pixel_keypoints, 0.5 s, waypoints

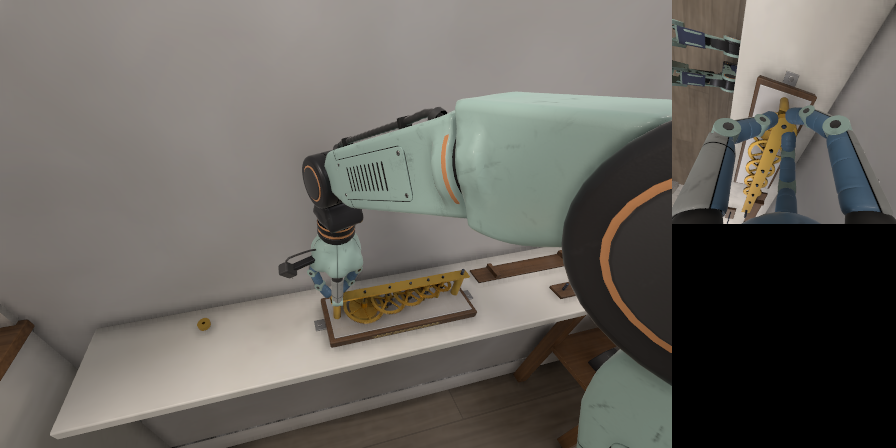R 1 130 561, 0 78 63, -4 -63 78, 17, tips 0 -16 146, 16 2 145, -11 13 146. Base. Camera 558, 0 -78 -63

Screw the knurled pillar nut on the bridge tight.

R500532498496605515503596484t501518491i476508491m513472485 B500500500
